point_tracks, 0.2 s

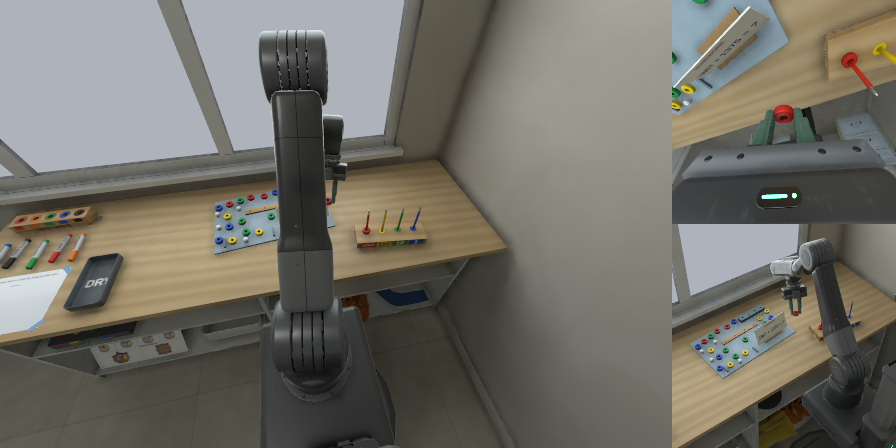R -27 -85 849, -6 91 42, 99 12 -10, 27. Base. Head -11 49. Camera 764, 0 -66 -75
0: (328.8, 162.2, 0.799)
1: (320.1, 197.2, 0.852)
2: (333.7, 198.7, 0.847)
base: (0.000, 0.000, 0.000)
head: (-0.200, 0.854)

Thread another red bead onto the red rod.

0: (343.9, 161.6, 0.790)
1: (339.3, 197.9, 0.839)
2: (345.4, 198.2, 0.838)
